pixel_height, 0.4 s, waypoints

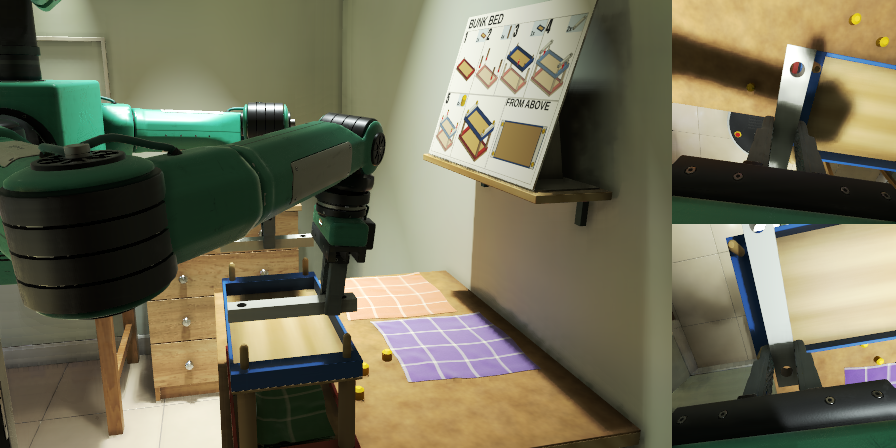R -7 292 684, -11 99 -2, -22 -1 97, 23. L -122 293 968, -1 100 0, 22 1 -98, 23. Base. Camera 518, 0 26 96, 100 0 0

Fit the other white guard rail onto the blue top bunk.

R334319214499500500478 L269247216500501499490 B500500500
